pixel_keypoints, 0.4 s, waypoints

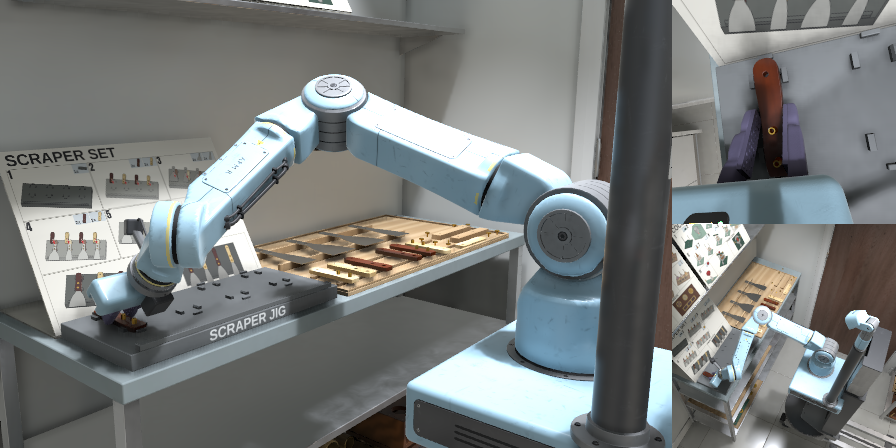R -306 127 977, -54 59 60, 65 -16 74, 23. Base. Camera 363, 0 -98 -20

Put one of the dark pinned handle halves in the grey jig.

R324558502275634495310619507
